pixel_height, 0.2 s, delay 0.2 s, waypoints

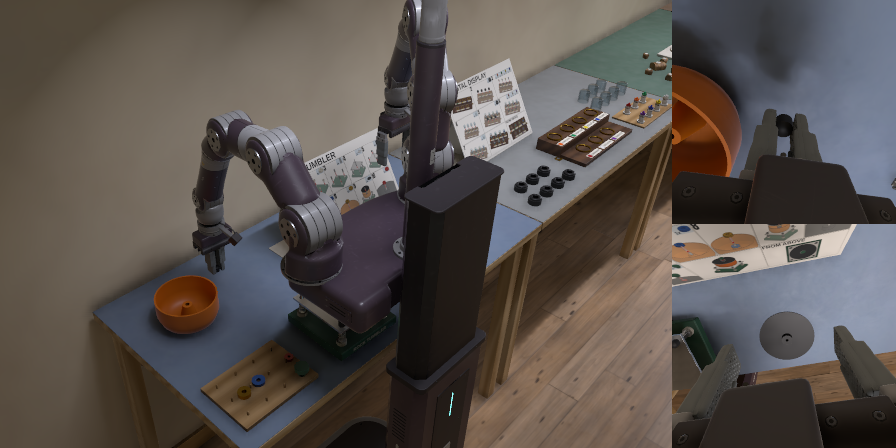R 165 913 1648, 0 100 -1, 70 0 72, 94. L -319 1142 1435, -1 100 0, 75 0 66, 17. Base. Camera 1219, 0 57 82, 100 0 0

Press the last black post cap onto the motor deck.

R394153306501500500500 L247258118500500499491 B501500500
